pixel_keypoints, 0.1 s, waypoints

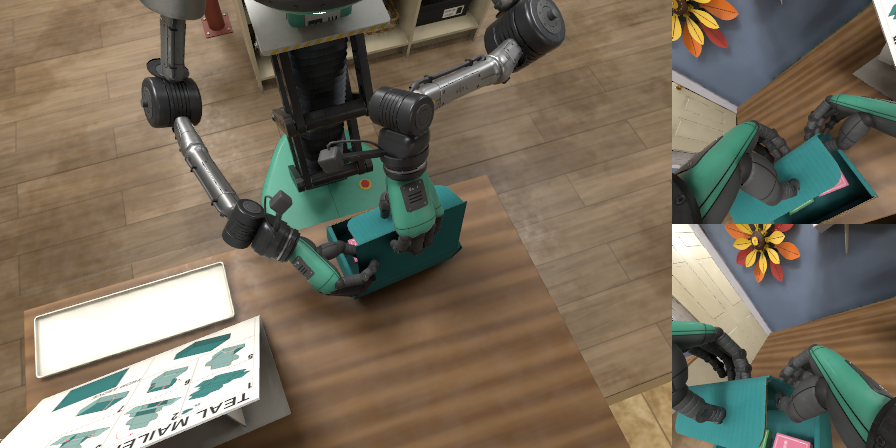R 58 65 670, 85 -11 51, 31 89 -33, 7, tips 13 35 123, 20 54 123, 5 60 125, -12 66 123, -27 61 109. L 94 8 644, -7 25 97, -39 -90 21, 37, tips 15 -19 125, 21 -71 125, 4 -71 125, -12 -72 122, -27 -73 109. Base. Camera 1598, 1 -37 -93

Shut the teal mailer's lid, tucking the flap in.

R471573498526540506535565500t502495500i500506501m500505500r500504499l500505500 L573475502549486501562528502t500496500i500500500m500500500r500502500l500502500 B500500500
